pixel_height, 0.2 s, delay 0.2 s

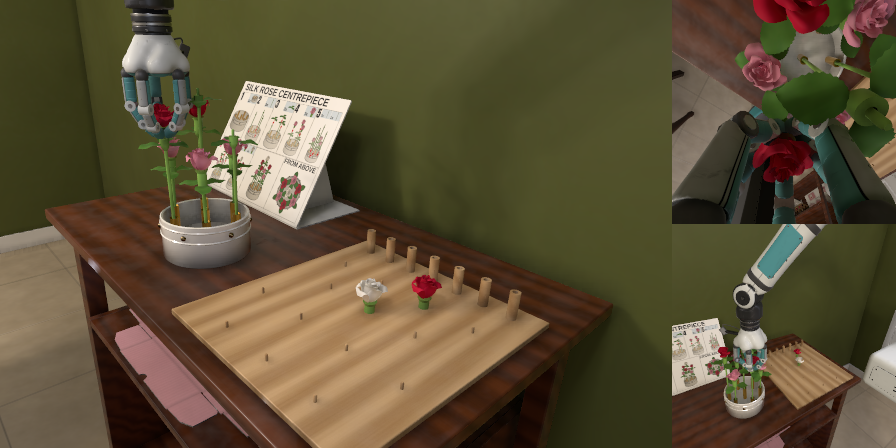R -284 173 835, 1 100 0, 44 -1 -90, 8, tips 0 -11 145, 12 -3 145, 7 11 145, -7 10 145, -11 -3 145. Base. Camera 418, 1 37 93, 100 -3 0

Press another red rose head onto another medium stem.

R164132239500500500521t500527479i463513464m477470467r524468462l536513464 B500500500
